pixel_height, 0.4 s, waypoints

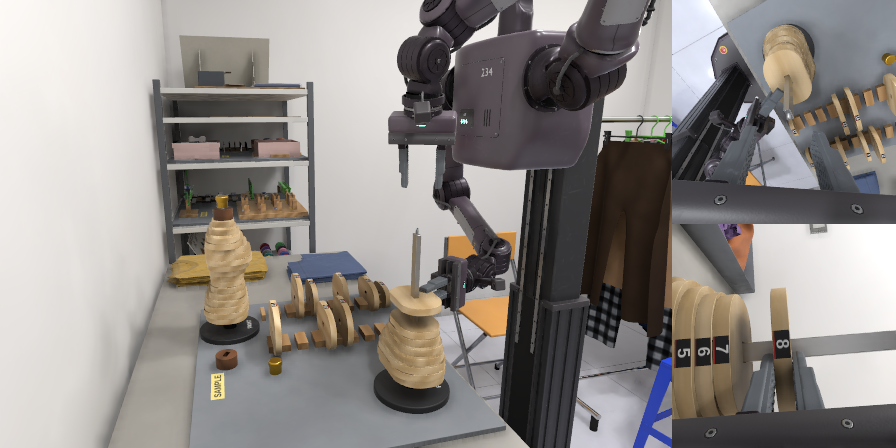R 187 361 889, -73 0 -69, 0 -100 0, 15. L 154 112 815, 7 97 23, -96 0 28, 49. Base. Camera 580, 0 23 97, 100 0 0

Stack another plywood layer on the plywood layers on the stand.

R425302200500500500510 L421179468500500500500 B500500500
